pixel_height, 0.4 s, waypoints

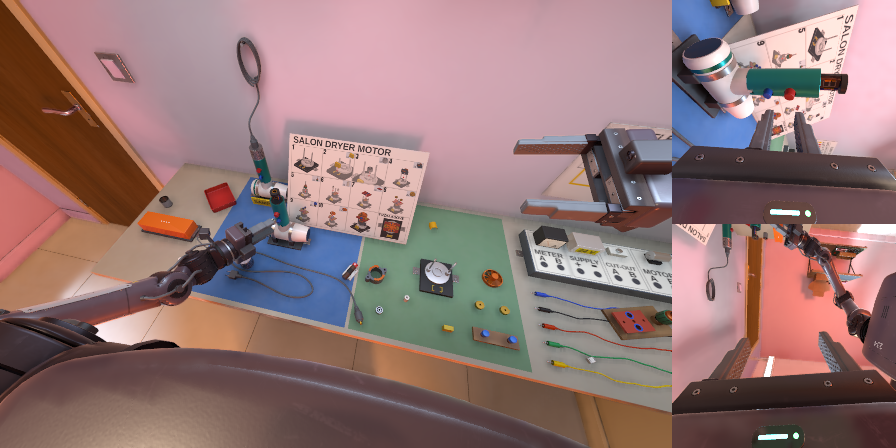R 250 225 241, -95 19 24, -21 18 -96, 86. L -194 591 418, 65 23 73, 24 -97 9, 25. Base. Camera 756, 0 81 59, 100 0 0

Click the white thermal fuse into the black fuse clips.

R521180471459528506444 L250228196459478517500 B500500500
